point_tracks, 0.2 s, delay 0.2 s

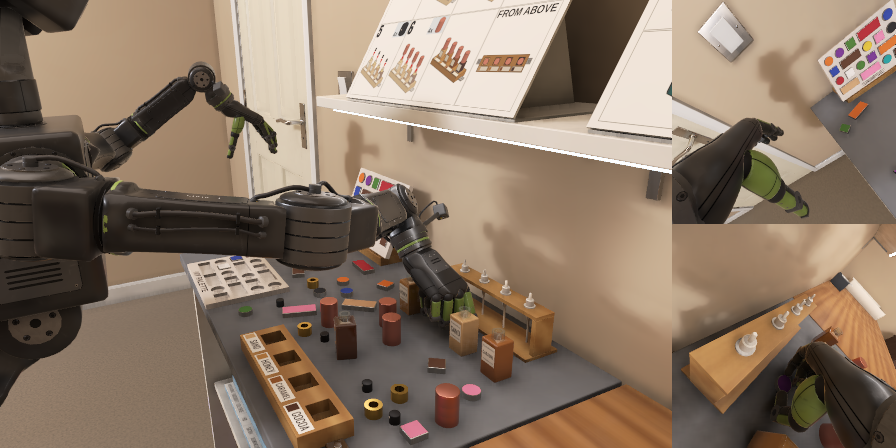R 186 175 882, 4 95 31, 63 22 -75, 12, tips 17 28 106, 17 67 107, 6 44 74, -10 41 65, -21 39 59. L -220 -190 1360, 5 95 31, -91 17 -38, 96, tips 15 12 123, 21 -106 124, 4 -106 125, -13 -107 122, -28 -104 102. Base. Camera 448, -4 -95 -31
0: (446.0, 260.8, 0.844)
1: (436.9, 322.6, 0.894)
2: (451.7, 329.5, 0.870)
3: (0.017, 0.028, 0.106)
4: (0.017, 0.067, 0.107)
5: (0.006, 0.044, 0.074)
6: (-0.010, 0.041, 0.065)
7: (-0.021, 0.039, 0.059)
10: (246.8, 103.9, 1.323)
11: (229.5, 153.1, 1.338)
12: (272.4, 148.0, 1.382)
13: (0.015, 0.012, 0.123)
14: (0.021, -0.106, 0.124)
15: (0.004, -0.106, 0.125)
16: (-0.013, -0.107, 0.122)
17: (-0.028, -0.104, 0.102)
base: (0.000, 0.000, 0.000)

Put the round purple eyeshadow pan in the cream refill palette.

0: (446.3, 259.0, 0.843)
1: (439.9, 322.3, 0.888)
2: (449.1, 326.5, 0.873)
3: (0.018, 0.031, 0.104)
4: (0.018, 0.061, 0.105)
5: (0.006, 0.043, 0.070)
6: (-0.010, 0.041, 0.062)
7: (-0.021, 0.039, 0.056)
10: (246.7, 103.9, 1.323)
11: (229.4, 153.1, 1.338)
12: (272.3, 148.0, 1.382)
